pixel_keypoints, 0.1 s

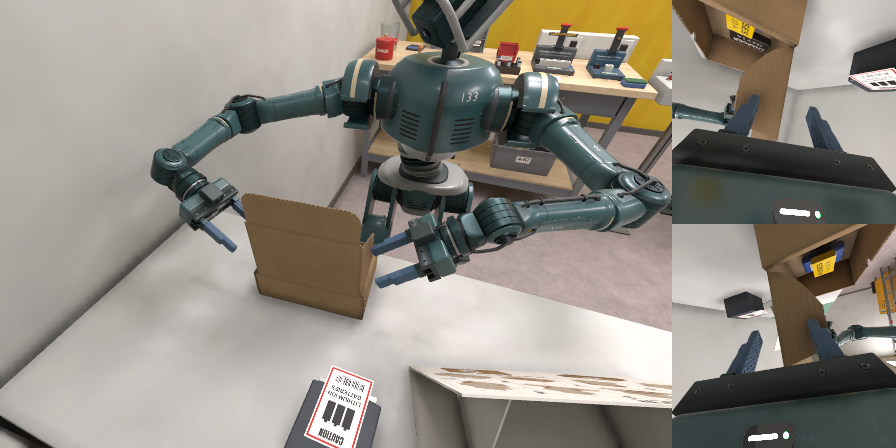R -188 21 657, 75 66 -2, 52 -57 64, 65. L 82 76 591, -86 39 32, 2 67 -74, 66. Base. Camera 628, 0 -75 -66

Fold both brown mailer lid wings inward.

R364469479402538492424502491 L600537484534590498537535504 B500500500
